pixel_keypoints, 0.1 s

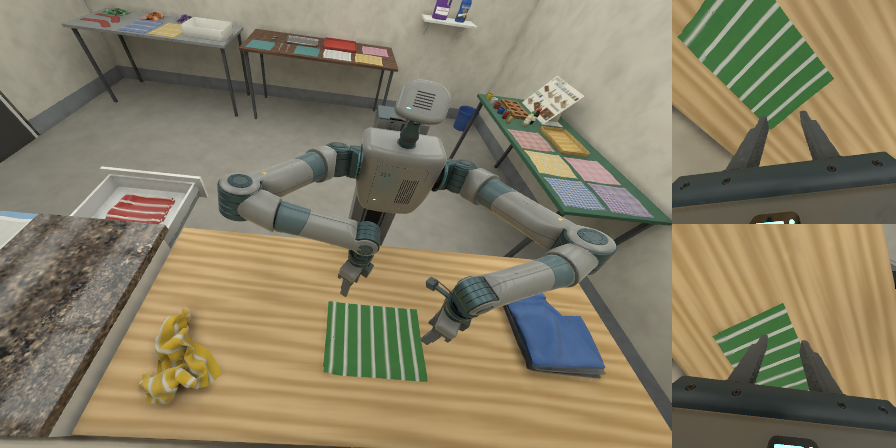R 46 206 827, -12 65 75, 58 -57 58, 55. L 288 330 761, -11 65 75, 58 -57 58, 54. Base. Camera 1752, 11 -63 -77

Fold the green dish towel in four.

R525563494510600502526581494 L607653463596657471582686472 B500500500
